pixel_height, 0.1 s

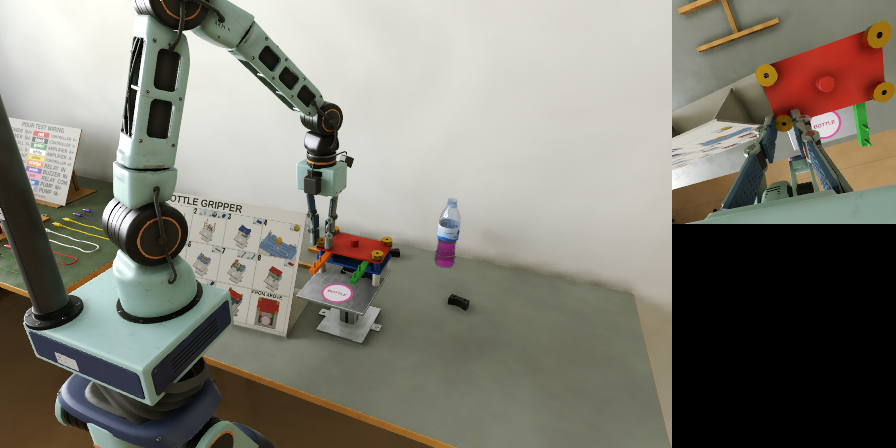R -31 510 913, -1 100 0, 89 1 -46, 24. Base. Camera 743, 0 46 89, 100 0 0

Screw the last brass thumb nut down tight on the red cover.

R321236234500474500511 B500500500
